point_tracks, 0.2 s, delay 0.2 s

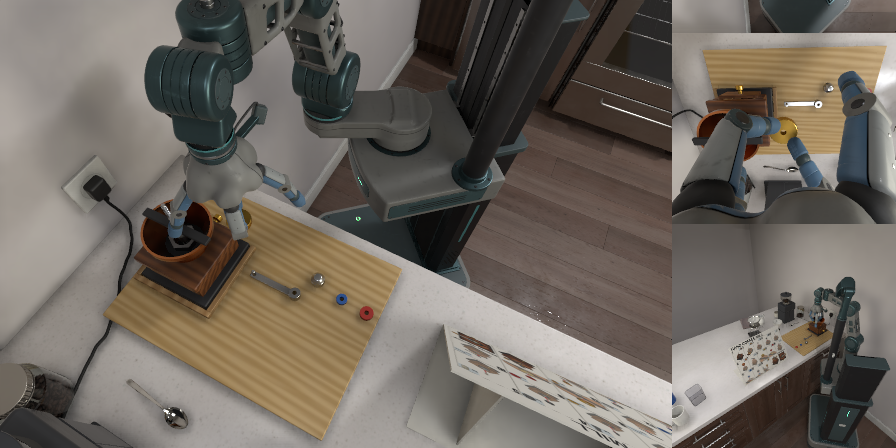R -154 -15 678, -1 51 86, 29 83 -48, 21, tips 0 -20 156, 98 0 155, 0 20 156, -98 0 156. Base. Camera 1699, 1 -50 -87
0: (220.0, 166.2, 0.575)
1: (234.5, 203.1, 0.688)
2: (239.1, 224.1, 0.669)
3: (0.000, -0.020, 0.156)
4: (0.098, 0.000, 0.155)
5: (0.000, 0.020, 0.156)
6: (-0.098, 0.000, 0.156)
base: (0.000, 0.000, 0.000)

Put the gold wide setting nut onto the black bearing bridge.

0: (179.5, 146.7, 0.544)
1: (197.0, 195.4, 0.651)
2: (211.0, 202.3, 0.645)
3: (0.000, -0.012, 0.152)
4: (0.097, 0.000, 0.156)
5: (0.000, 0.007, 0.149)
